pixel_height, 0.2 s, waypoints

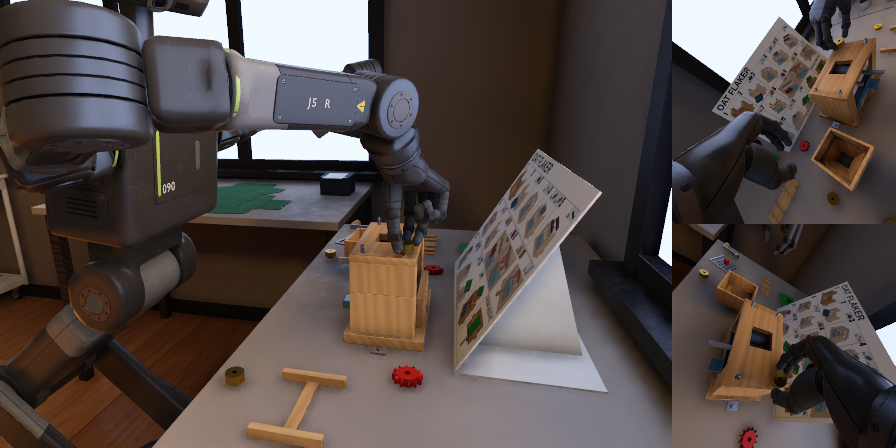R 97 206 623, -1 100 0, 59 1 80, 29, tips 15 24 124, 24 69 125, 7 68 125, -10 40 66, -22 40 59. L 120 155 957, 0 100 0, -68 0 73, 26, tips 15 -26 124, 24 -67 125, 6 -67 125, -10 -40 66, -22 -39 59. Base. Camera 377, -1 28 96, 100 2 0

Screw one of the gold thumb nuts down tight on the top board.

R404239170500453500500t500500500i500500500m500500500r500500500l500500499 L392168222500500500501t500500500i500501500m500500500r500500500l500500500 B500500500
